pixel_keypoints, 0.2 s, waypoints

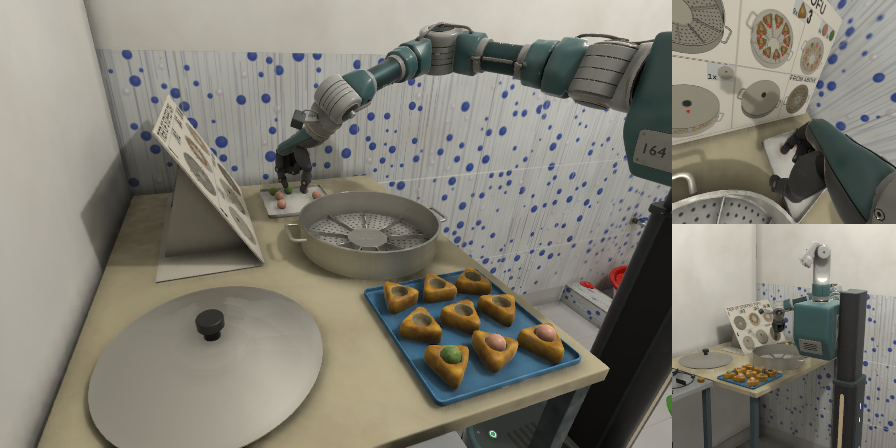R -96 -90 843, -2 90 44, -84 -26 48, 21, tips 15 21 124, 15 72 125, 7 43 74, -9 40 66, -21 39 60. Base. Camera 1194, 3 -89 -45

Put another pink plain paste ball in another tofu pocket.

R448367558454443557443438552t500500500i500499500m500500499r500500500l500500500 B500500500
